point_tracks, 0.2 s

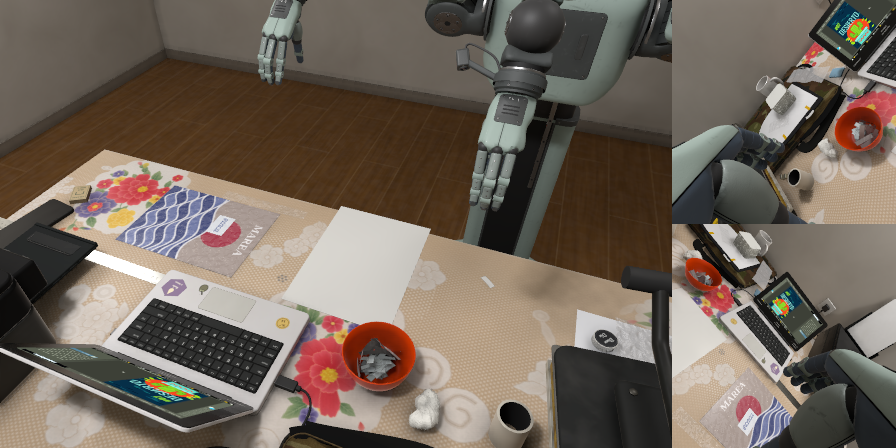R -89 -291 907, 2 75 66, -39 61 -69, 81, tips 13 -10 103, 18 89 104, 3 90 105, -11 90 102. L 206 -62 671, 1 75 66, 39 -61 69, 81, tips 13 10 103, 18 -89 104, 3 -89 105, -11 -90 102. Camera 696, -1 -75 -66
0: (281.7, -0.5, 0.827)
1: (299.2, 57.1, 0.941)
2: (274.6, 78.3, 0.872)
3: (0.013, -0.010, 0.103)
4: (0.018, 0.089, 0.104)
5: (0.003, 0.090, 0.105)
6: (-0.011, 0.090, 0.102)
10: (502.4, 98.3, 0.592)
11: (490.0, 159.1, 0.706)
12: (477.0, 199.3, 0.637)
13: (0.013, 0.010, 0.103)
14: (0.018, -0.089, 0.104)
15: (0.003, -0.089, 0.105)
16: (-0.011, -0.090, 0.102)

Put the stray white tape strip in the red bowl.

0: (282.9, 15.1, 0.845)
1: (299.9, 69.8, 0.959)
2: (275.8, 91.5, 0.889)
10: (497.8, 117.9, 0.609)
11: (486.4, 174.2, 0.723)
12: (473.4, 214.8, 0.654)
